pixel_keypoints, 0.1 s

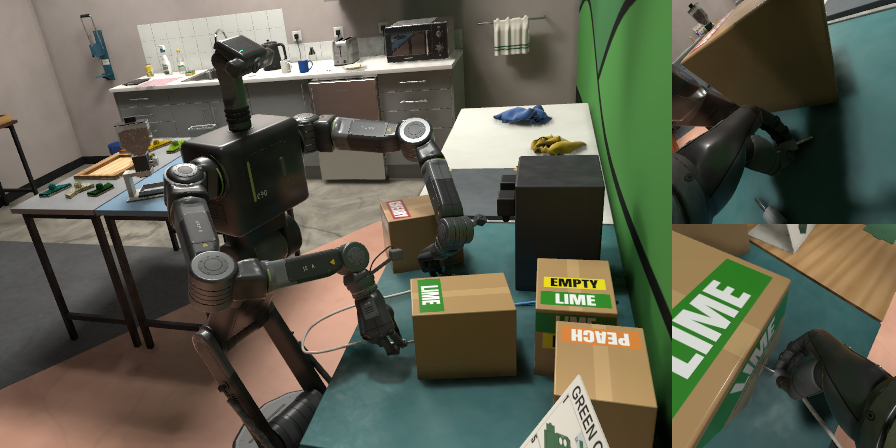R 145 263 1309, 52 63 58, 2 67 -75, 8, tips 9 34 124, 22 55 124, 2 58 124, -10 43 56, -22 42 51. L 294 144 1609, 23 85 48, 54 30 -79, 12, tips 15 -34 124, 23 -61 125, 6 -60 125, -10 -43 56, -22 -42 51. Base. Camera 857, -13 -90 -42

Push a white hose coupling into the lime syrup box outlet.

R541633502564671500566681505t510536482i498486493m502485492r500500500l501499501 L598522500607578503602574497t503478492i498512495m500510496r500500500l501501500 B500500500
